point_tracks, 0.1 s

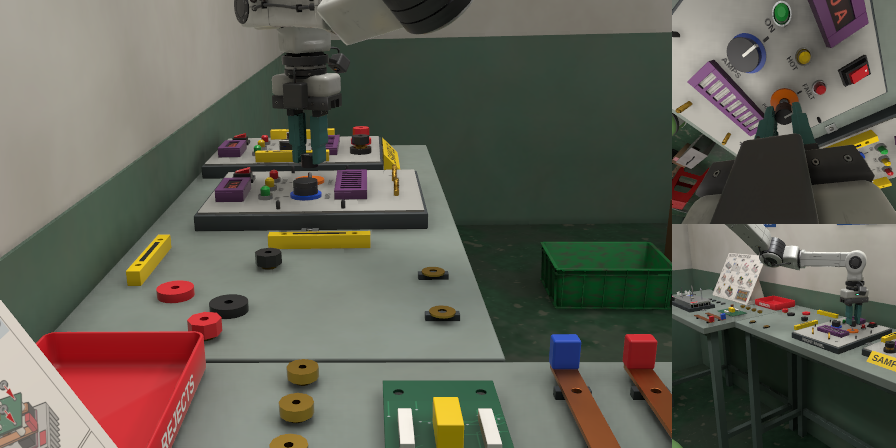R -41 -108 1138, 3 95 30, -90 -10 42, 24. Base. Camera 310, -3 -95 -30
0: (305.0, 75.1, 1.102)
1: (320.9, 154.3, 1.129)
2: (295.9, 152.6, 1.147)
base: (0.000, 0.000, 0.000)

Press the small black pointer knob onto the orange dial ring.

0: (304.5, 76.4, 1.103)
1: (313.4, 155.1, 1.135)
2: (302.0, 154.2, 1.143)
